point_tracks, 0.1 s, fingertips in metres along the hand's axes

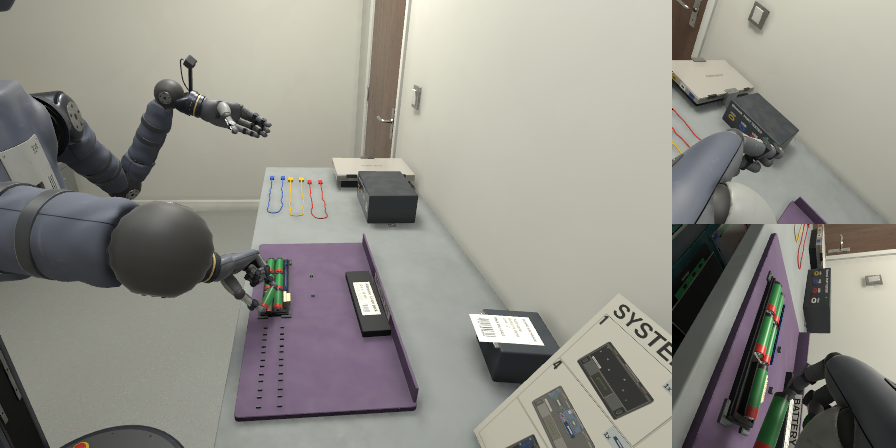R -145 148 818, 68 68 26, 19 -51 84, 39, tips 15 10 124, 16 85 126, 6 45 63, -10 43 56, -22 41 51. L -221 -250 1027, 72 63 -29, -55 28 -78, 96, tips 15 12 123, 21 -106 124, 4 -106 125, -13 -107 122, -28 -104 102. Camera 566, 4 -90 -44
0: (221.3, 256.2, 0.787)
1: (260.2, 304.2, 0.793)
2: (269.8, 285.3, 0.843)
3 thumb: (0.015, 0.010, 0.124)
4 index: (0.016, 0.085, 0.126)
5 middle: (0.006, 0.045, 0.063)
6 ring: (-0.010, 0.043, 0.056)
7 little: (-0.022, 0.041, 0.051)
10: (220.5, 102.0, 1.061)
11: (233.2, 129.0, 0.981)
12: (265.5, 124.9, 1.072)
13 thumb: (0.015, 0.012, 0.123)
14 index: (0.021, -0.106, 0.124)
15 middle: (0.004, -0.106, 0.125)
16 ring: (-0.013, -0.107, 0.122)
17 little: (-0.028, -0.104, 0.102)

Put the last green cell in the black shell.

0: (220.7, 255.9, 0.797)
1: (264.2, 294.7, 0.830)
2: (266.3, 280.9, 0.867)
3 thumb: (0.015, 0.027, 0.122)
4 index: (0.016, 0.068, 0.124)
6 ring: (-0.010, 0.043, 0.055)
7 little: (-0.021, 0.041, 0.051)
10: (220.6, 101.8, 1.061)
11: (233.4, 128.8, 0.982)
12: (265.6, 124.8, 1.073)
